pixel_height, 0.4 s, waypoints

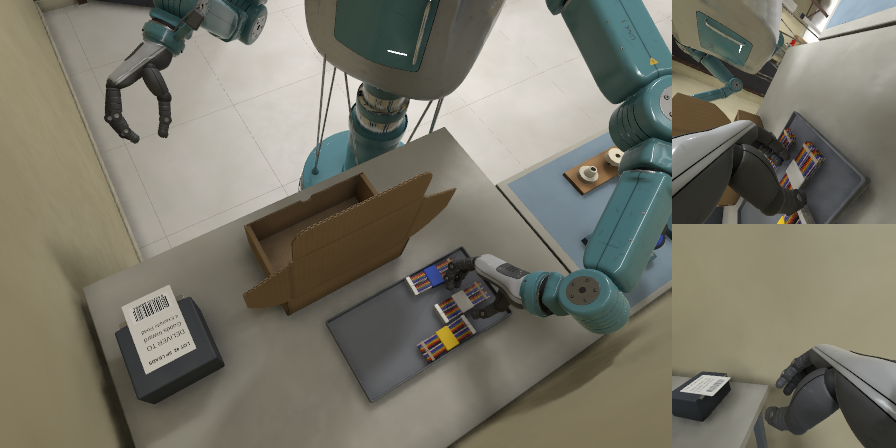R -267 565 452, 21 67 -71, -92 -12 -38, 28, tips 15 25 124, 21 68 125, 4 69 125. L 276 712 234, -29 94 -17, 49 -1 -87, 46, tips 15 -17 124, 21 -77 126, 4 -78 125. Base. Camera 742, 6 88 46, 100 -7 0

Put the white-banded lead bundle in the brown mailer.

R147131176500500500501t500500500i500499500m500500500 L463299019501500500499t500500500i500499499m500500500 B500500500
